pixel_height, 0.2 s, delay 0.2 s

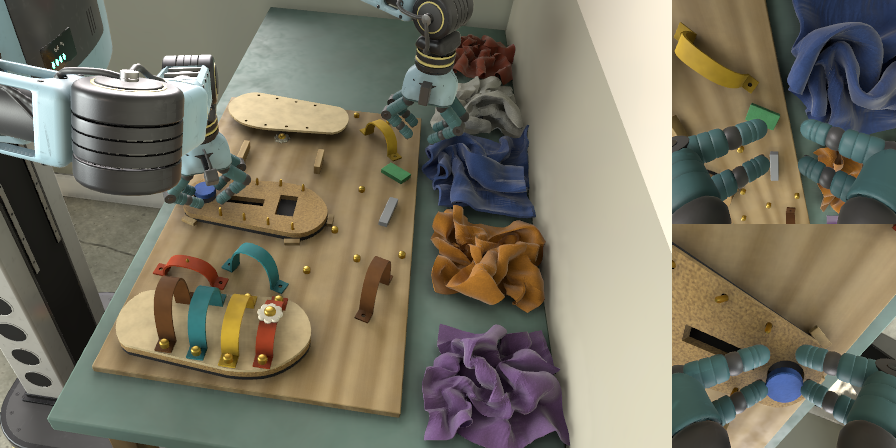R -181 636 711, 0 100 0, -93 0 -37, 19, tips 19 -18 107, 19 17 106, -19 22 109, -19 -22 109. L 166 573 818, 0 100 -1, 94 0 -34, 25, tips 19 20 110, 19 -21 109, -19 -20 110, -19 20 109. Base. Camera 663, 3 69 72, 100 -4 0

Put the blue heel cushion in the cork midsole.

R207205023500500500501t500500500i500500500m500494497r500506497 L420137090500500500499t500500500i500500500m500501499r500500500 B500500500
